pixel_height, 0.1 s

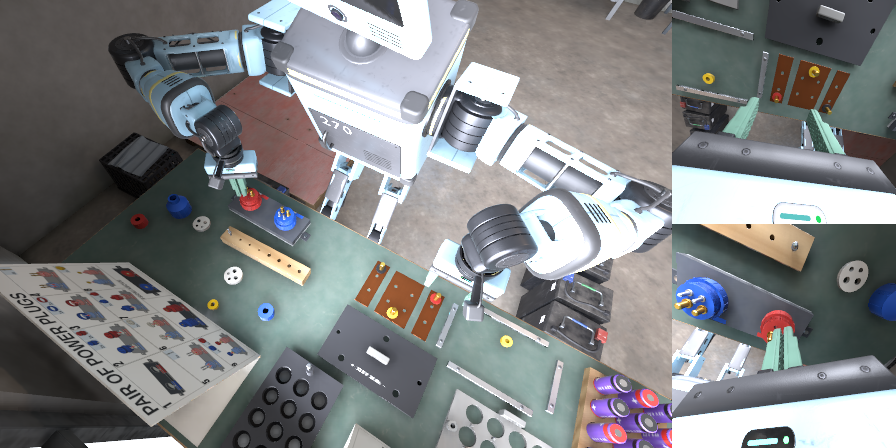R -226 663 516, 0 100 0, -99 0 -10, 3. L 236 580 219, -1 100 1, -86 -1 51, 68. Base. Camera 754, 3 85 53, 100 -3 0

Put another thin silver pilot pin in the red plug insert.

R241191087500500500497 L448289174 B500500500
